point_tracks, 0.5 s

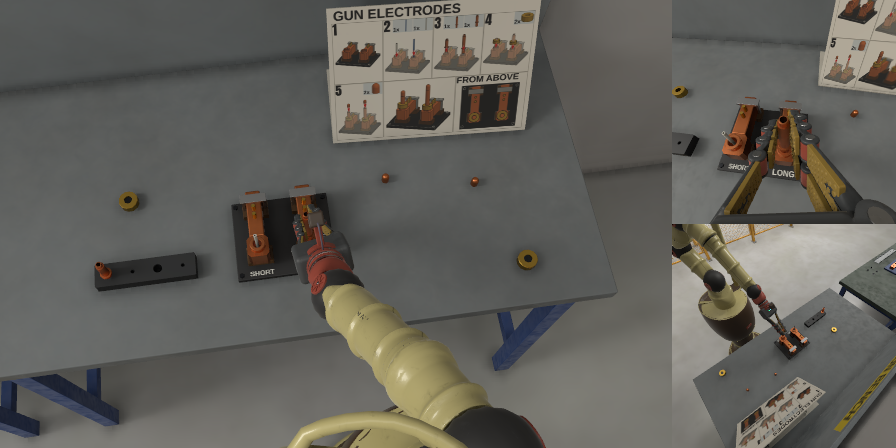R -53 -5 1369, -21 -41 89, 96 -27 10, 15. Camera 1428, 0 -39 -92
0: (318.2, 249.0, 1.262)
1: (297.1, 222.6, 1.367)
2: (315.2, 217.5, 1.371)

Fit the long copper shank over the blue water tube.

0: (318.7, 251.8, 1.274)
1: (299.4, 225.0, 1.379)
2: (313.9, 220.9, 1.382)
